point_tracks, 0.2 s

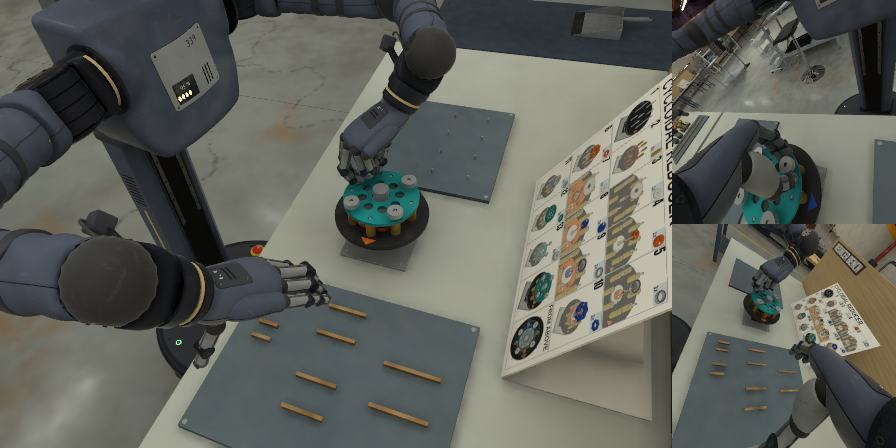R -91 116 610, 9 68 73, 77 -51 37, 96, tips 15 -26 115, 21 119 115, 4 121 117, -12 121 113, -28 117 92. L 52 -89 889, 9 67 73, 92 -34 20, 22, tips 15 -27 125, 24 -65 125, 6 -64 125, -10 -41 57, -22 -42 51. Base. Camera 707, -9 -68 -73
0: (232.1, 258.0, 0.522)
1: (213.7, 353.2, 0.588)
2: (296.7, 294.7, 0.632)
3: (0.015, -0.026, 0.115)
4: (0.021, 0.119, 0.115)
5: (0.004, 0.121, 0.117)
6: (-0.012, 0.121, 0.113)
7: (-0.028, 0.117, 0.092)
10: (361.7, 111.4, 0.801)
11: (376.9, 166.3, 0.893)
12: (354.1, 174.3, 0.885)
13: (0.015, -0.027, 0.125)
14: (0.024, -0.065, 0.125)
15: (0.006, -0.064, 0.125)
16: (-0.010, -0.041, 0.057)
17: (-0.022, -0.042, 0.051)
base: (0.000, 0.000, 0.000)

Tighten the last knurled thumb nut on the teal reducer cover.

0: (232.2, 256.9, 0.523)
1: (213.9, 352.1, 0.588)
2: (296.8, 293.8, 0.632)
5: (0.004, 0.120, 0.117)
10: (361.9, 111.2, 0.801)
11: (374.6, 163.1, 0.899)
12: (357.2, 177.0, 0.879)
13: (0.015, -0.027, 0.124)
14: (0.024, -0.067, 0.125)
15: (0.006, -0.066, 0.125)
17: (-0.021, -0.041, 0.052)
